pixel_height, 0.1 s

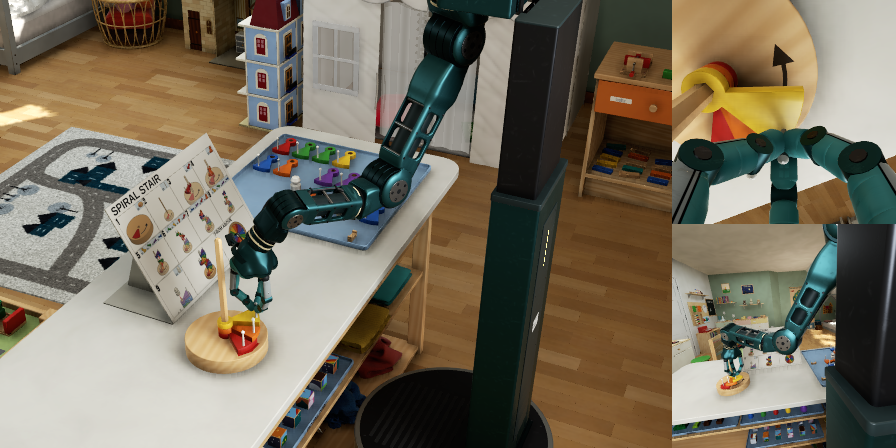R -163 1220 1661, -1 100 -1, 99 1 13, 0, tips 0 -7 151, 5 3 152, -9 5 151. Base. Camera 1327, 0 52 85, 100 -1 0

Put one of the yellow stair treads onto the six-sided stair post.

R254303107500500500503t500496500i503502501m499501500 B500500500
